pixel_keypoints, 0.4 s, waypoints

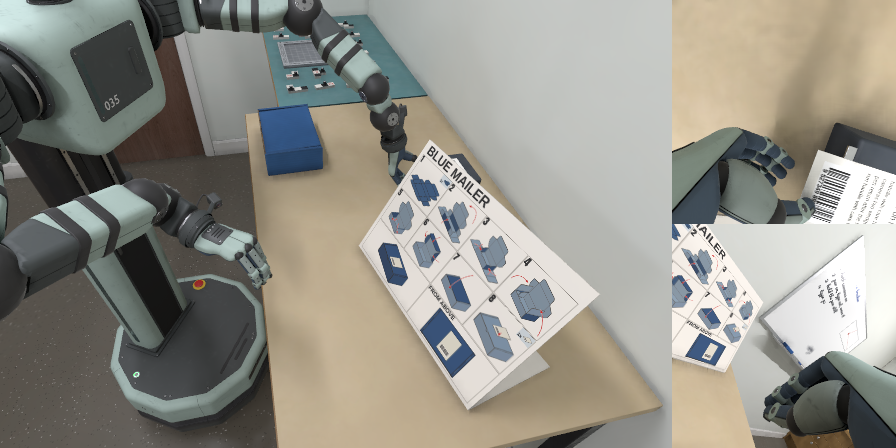R -121 85 669, 49 77 41, 74 -12 -66, 0, tips 12 35 105, 18 42 106, 4 41 105, -11 42 102. L 217 -130 1060, 85 44 28, 50 -55 -66, 32, tips 13 -17 104, 18 -62 105, 3 -62 105, -11 -62 102. Base. Camera 1511, 1 -70 -71

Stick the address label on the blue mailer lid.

R383491500423575500431574500t500503499i499496499m500500499r500501500 L550392504593416504581435504t500500500i500500500m500500500r500501500 B500500500
